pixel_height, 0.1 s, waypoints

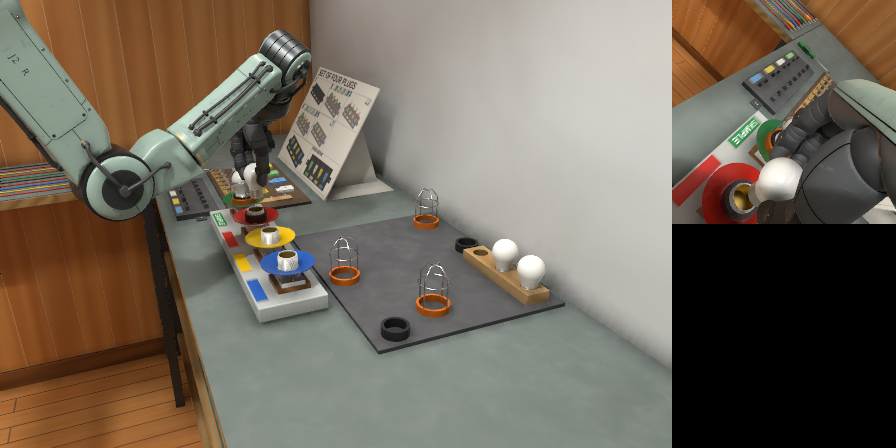R -169 350 1078, 1 100 0, -54 0 84, 36, tips 20 27 149, 31 82 150, 8 83 150, -14 52 68. Base. Camera 512, -1 39 92, 100 3 0

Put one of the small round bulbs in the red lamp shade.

R252178150500498501485t502511499i500495499m500495499r500500500 B500500500
